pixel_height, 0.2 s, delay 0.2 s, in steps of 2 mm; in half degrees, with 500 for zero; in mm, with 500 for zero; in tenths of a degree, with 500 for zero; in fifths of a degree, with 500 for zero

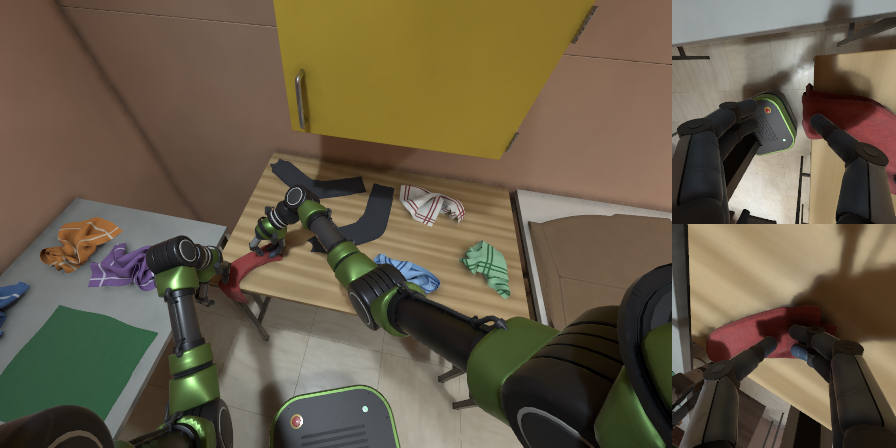R -218 793 456, -29 95 -11, 89 31 33, 13, tips 0 -16 146, 12 14 146, -12 14 146. L -338 776 323, -8 98 -19, 37 20 91, 58, tips 0 38 145, 12 -37 146, -12 -37 146. Base. Head -9 54. Camera 1595, 0 81 58, 100 0 0

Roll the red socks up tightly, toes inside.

R269248400500498500504t500500500i500504501m500503501 L216289410500500500501t500500500i500500501m500500500 B500500500 E500500
